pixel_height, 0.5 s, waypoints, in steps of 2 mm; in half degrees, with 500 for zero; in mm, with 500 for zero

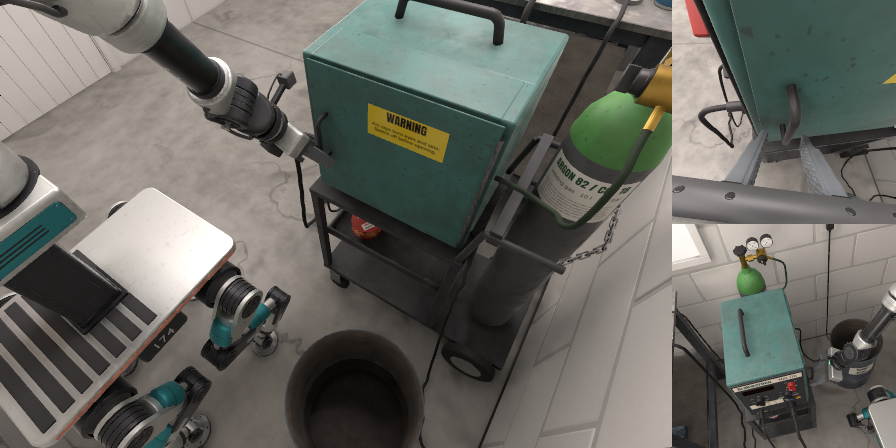R -73 590 587, 43 83 36, 65 0 -76, 50. Camera 1327, -5 83 56, 100 6 0

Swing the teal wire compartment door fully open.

R321154369501500500484
